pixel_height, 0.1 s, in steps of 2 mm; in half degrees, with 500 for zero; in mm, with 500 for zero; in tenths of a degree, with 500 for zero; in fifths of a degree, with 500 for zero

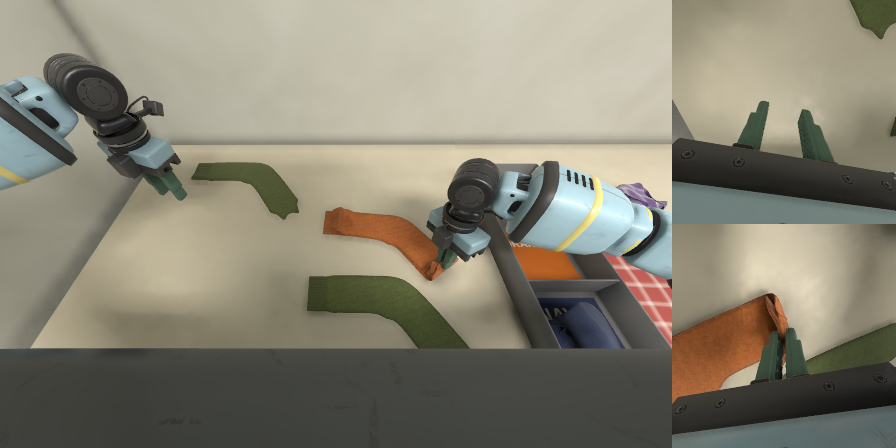R 246 500 260, 7 98 -17, 42 -19 -89, 6. L -344 372 357, 1 100 1, 94 -1 -33, 36. Base. Head 0 54. Camera 1346, 0 81 59, 100 0 0

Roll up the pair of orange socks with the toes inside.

R443259423498500499501 L170190487 B500500500
